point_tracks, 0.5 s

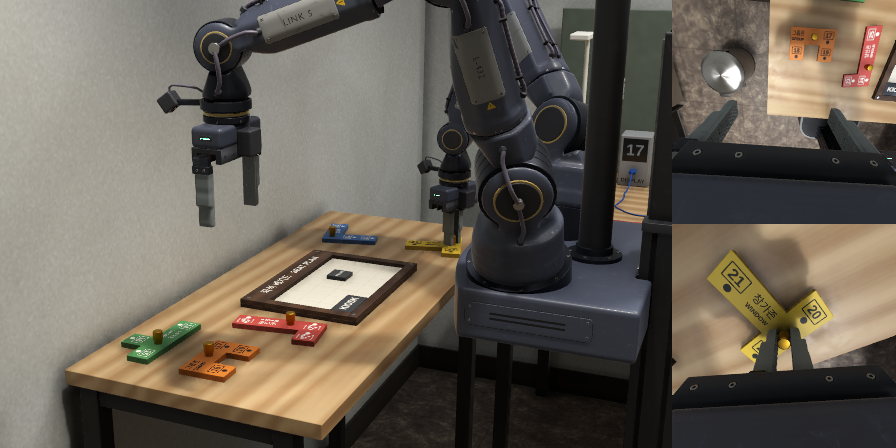R 250 31 2039, 0 96 28, 70 -20 69, 15. L -148 -24 1323, 0 96 28, 41 -26 87, 110. Base. Camera 1371, 0 -96 -28
0: (453.1, 183.4, 2.005)
1: (446.2, 239.2, 2.027)
2: (456.1, 235.8, 2.051)
10: (225.7, 120.8, 1.289)
11: (251.5, 194.9, 1.380)
12: (204.2, 217.7, 1.266)
base: (0.000, 0.000, 0.000)

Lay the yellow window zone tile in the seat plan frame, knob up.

0: (441.2, 166.6, 1.972)
1: (437.5, 223.1, 1.998)
2: (441.5, 220.8, 2.014)
10: (225.7, 120.7, 1.289)
11: (251.5, 194.9, 1.380)
12: (204.3, 217.6, 1.266)
